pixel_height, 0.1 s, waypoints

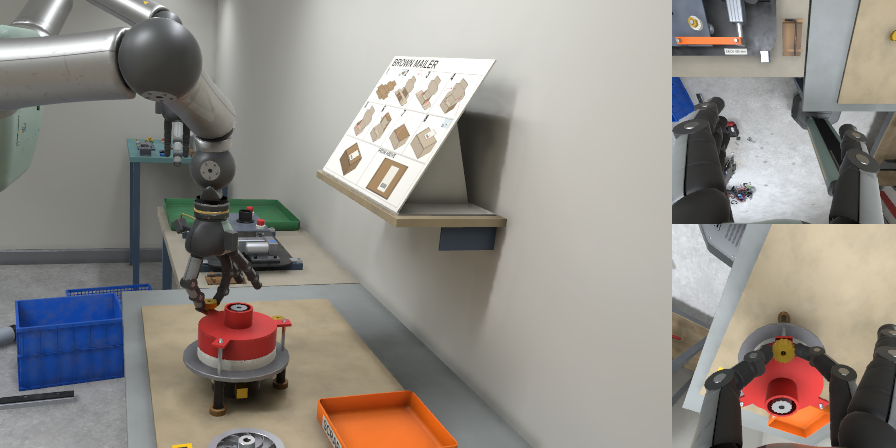R -191 417 1096, 1 100 -1, 58 0 81, 21, tips 0 -21 145, 23 100 131, 0 18 146, -23 100 131. L -376 249 1629, 0 100 0, 24 0 -97, 126, tips 0 76 145, 23 -74 147, 0 -74 147, -23 -74 147. Base. Camera 572, 2 23 97, 100 -8 0

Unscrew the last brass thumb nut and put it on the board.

R207298155500390500485t500517493i500489508m500477489r500490508 L176154323 B500501500
